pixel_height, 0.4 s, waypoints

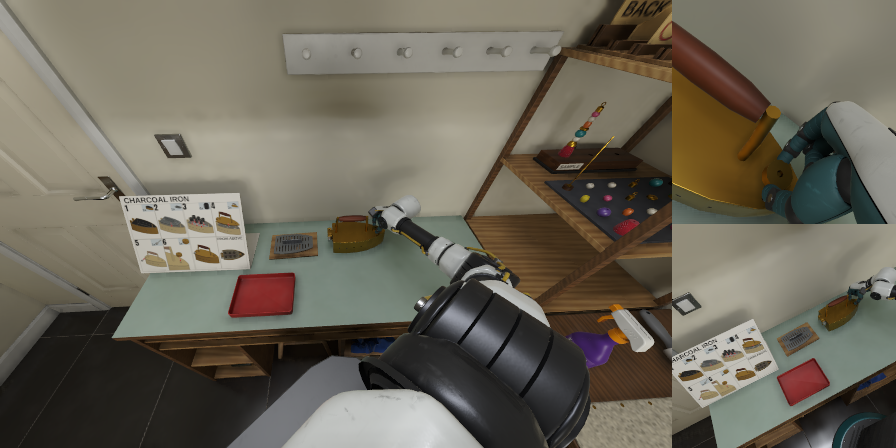R 163 672 632, -13 99 -2, -20 0 98, 10, tips 17 29 124, 15 65 125, 6 44 63, -10 41 57, -22 41 51. Base. Camera 761, 0 72 70, 100 0 0

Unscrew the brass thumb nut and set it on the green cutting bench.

R375227088502438497490t499515496i502485496m500500500r500502499l500500500 B500500500
